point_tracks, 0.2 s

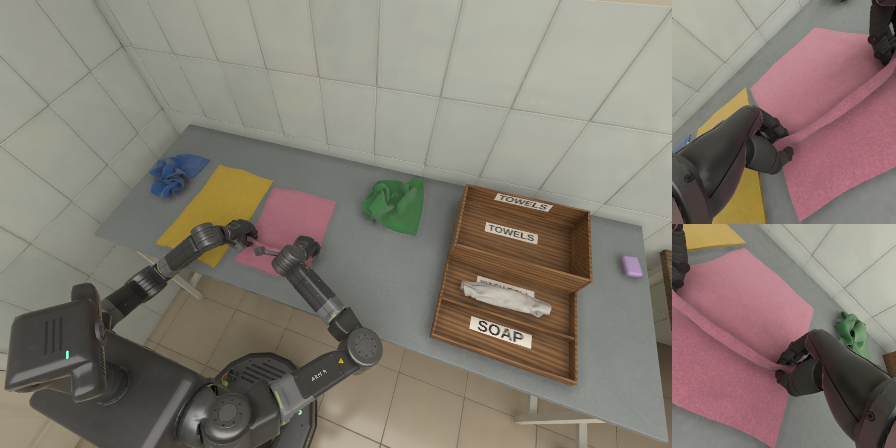R -112 112 1118, 5 51 86, 27 -84 48, 3, tips 16 42 122, 21 60 125, 4 61 124, -13 57 121, -28 59 109. L -308 65 1166, 12 53 84, -43 79 -44, 4, tips 17 -40 122, 21 -58 125, 4 -59 125, -13 -55 122, -28 -57 109. Base. Camera 1010, -7 -53 -84
0: (297.9, 239.2, 1.015)
1: (301.9, 258.1, 1.112)
2: (304.0, 252.3, 1.123)
3: (0.016, 0.042, 0.122)
4: (0.021, 0.060, 0.125)
5: (0.004, 0.061, 0.124)
6: (-0.013, 0.057, 0.121)
7: (-0.028, 0.059, 0.109)
10: (237.8, 223.4, 1.065)
11: (248.3, 243.5, 1.161)
12: (251.8, 238.2, 1.171)
13: (0.017, -0.040, 0.122)
14: (0.021, -0.058, 0.125)
15: (0.004, -0.059, 0.125)
16: (-0.013, -0.055, 0.122)
17: (-0.028, -0.057, 0.109)
base: (0.000, 0.000, 0.000)

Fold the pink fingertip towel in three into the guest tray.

0: (297.9, 239.0, 1.013)
1: (302.0, 257.6, 1.112)
2: (303.8, 252.6, 1.121)
3: (0.017, 0.052, 0.118)
4: (0.020, 0.051, 0.122)
5: (0.004, 0.060, 0.123)
7: (-0.028, 0.060, 0.109)
10: (237.7, 223.3, 1.065)
11: (248.4, 243.0, 1.161)
12: (251.4, 238.6, 1.170)
13: (0.016, -0.050, 0.119)
14: (0.020, -0.050, 0.123)
15: (0.004, -0.056, 0.124)
